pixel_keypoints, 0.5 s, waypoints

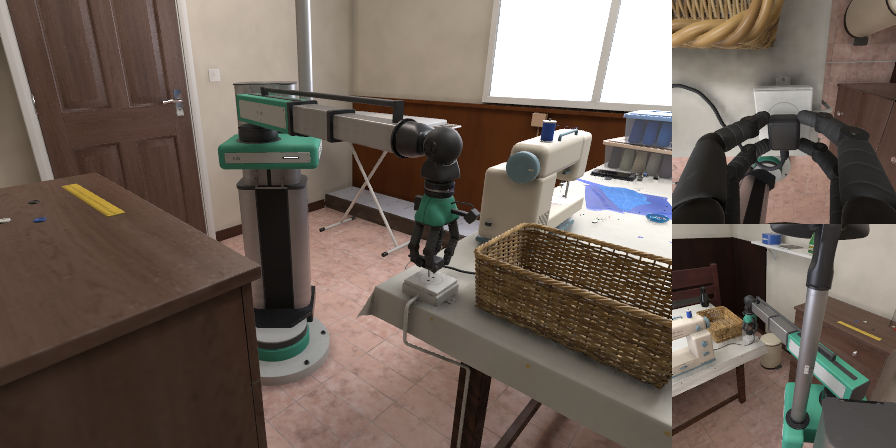R 208 78 889, 1 93 37, -72 27 -65, 29, tips 18 -22 146, 18 23 146, -18 22 146, -18 -22 146. Camera 481, -1 -93 -37

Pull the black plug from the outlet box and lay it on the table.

R617466538618539525611547536t500537479i500449465m500449465r500551465
